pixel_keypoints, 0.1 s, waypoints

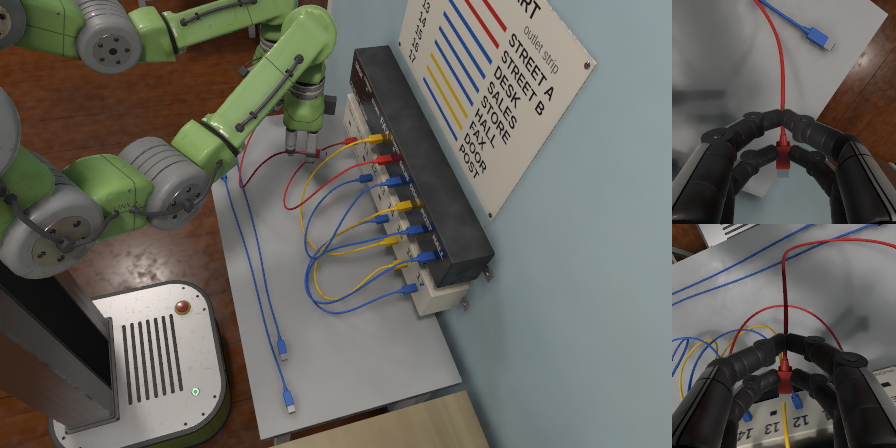R -66 -140 942, -11 55 83, 3 -83 56, 0, tips 18 -3 146, 18 7 146, -18 12 146, -18 -11 146. L -139 -279 1133, -11 53 84, -68 -65 33, 0, tips 19 2 146, 18 -7 146, -18 -12 145, -18 11 146. Base. Camera 925, 10 -54 -84

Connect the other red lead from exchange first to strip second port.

R488267517484349516482334518t500531477i500458467m500457470r500542469 L442237506440297506444305505t500469478i500543466m500542470r500457469 B500500500
